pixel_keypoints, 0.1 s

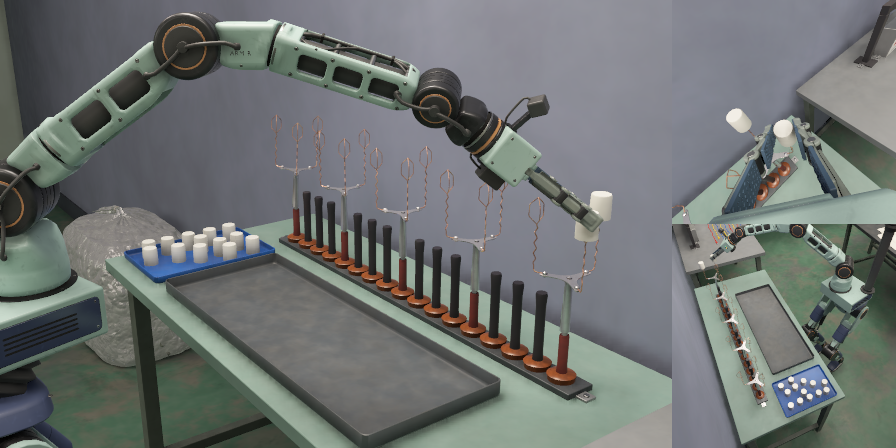R 363 -17 1194, 79 57 23, 4 32 -95, 32. Base. Camera 696, -2 -95 -32

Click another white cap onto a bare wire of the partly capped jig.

R682425506739493494743500519 B500500500
